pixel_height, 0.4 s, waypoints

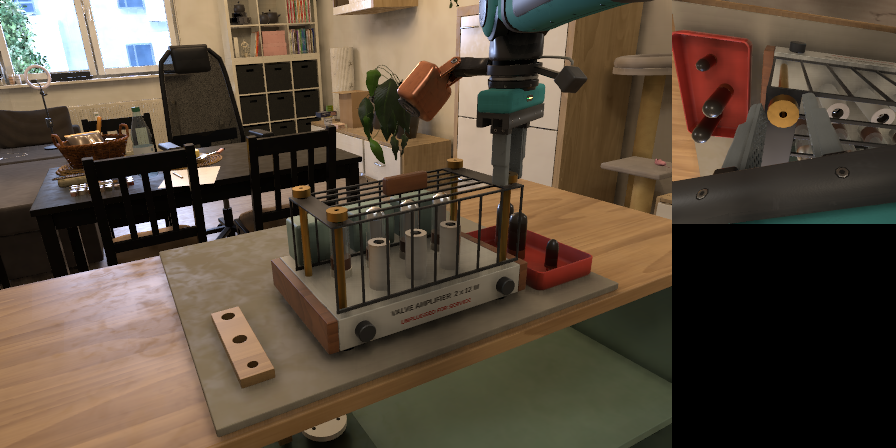R 239 184 673, 1 100 0, -70 1 -72, 34. Camera 399, -2 35 94, 100 6 0

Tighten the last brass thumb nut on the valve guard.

R507173213499376500500
